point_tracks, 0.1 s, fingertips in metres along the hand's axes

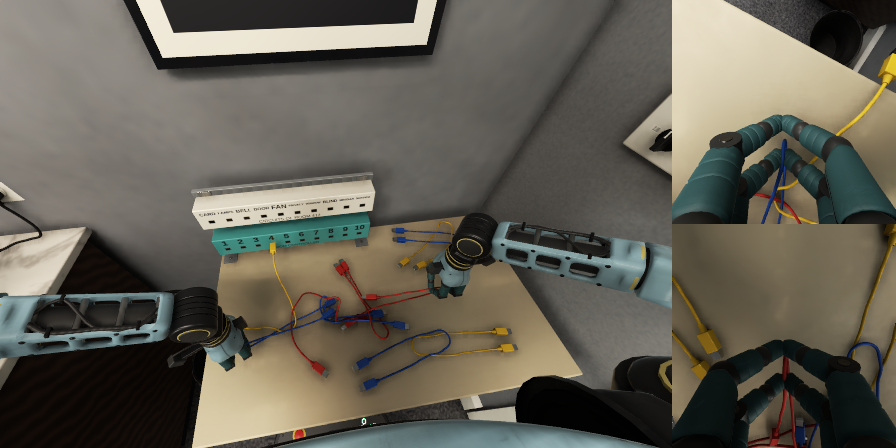R 266 162 649, 1 63 77, 15 76 -63, 0, tips 18 -6 130, 19 5 130, -19 5 131, -19 -5 131. L -224 285 573, 0 63 77, -55 -65 53, 0, tips 19 3 132, 19 -6 132, -19 -6 132, -19 4 132. Base. Camera 1449, 0 -63 -77
0: (455.0, 261.8, 0.556)
1: (436.6, 282.2, 0.655)
2: (439.8, 289.3, 0.643)
3 thumb: (0.018, -0.006, 0.130)
4 index: (0.019, 0.005, 0.130)
5 middle: (-0.019, 0.005, 0.131)
6 ring: (-0.019, -0.005, 0.131)
10: (217.3, 332.3, 0.481)
11: (235.0, 344.1, 0.579)
12: (238.0, 352.0, 0.568)
13 thumb: (0.019, 0.003, 0.132)
14 index: (0.019, -0.006, 0.132)
15 middle: (-0.019, -0.006, 0.132)
16 ring: (-0.019, 0.004, 0.132)
base: (0.000, 0.000, 0.000)

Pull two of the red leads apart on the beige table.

0: (467.4, 258.7, 0.557)
1: (447.2, 279.5, 0.657)
2: (450.6, 286.6, 0.644)
3 thumb: (0.019, 0.020, 0.113)
4 index: (0.019, -0.032, 0.100)
5 middle: (-0.019, -0.032, 0.101)
6 ring: (-0.019, 0.033, 0.100)
10: (217.2, 332.4, 0.480)
11: (235.0, 344.1, 0.579)
12: (238.0, 352.1, 0.568)
13 thumb: (0.019, -0.026, 0.112)
14 index: (0.019, 0.035, 0.099)
15 middle: (-0.019, 0.034, 0.099)
16 ring: (-0.019, -0.035, 0.098)
